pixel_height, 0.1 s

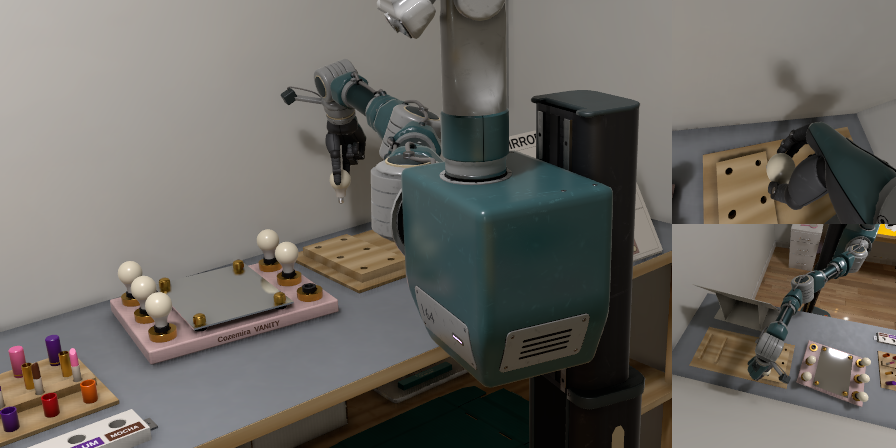R -27 510 1792, -4 97 -25, 14 25 96, 37, tips 15 20 125, 24 71 125, 6 73 125, -10 43 56, -22 42 51. Base. Camera 677, -2 32 95, 100 7 0

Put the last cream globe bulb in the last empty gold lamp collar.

R336175176501471500485t501514498i499494499m500492498r500500500l501499501 B500500500
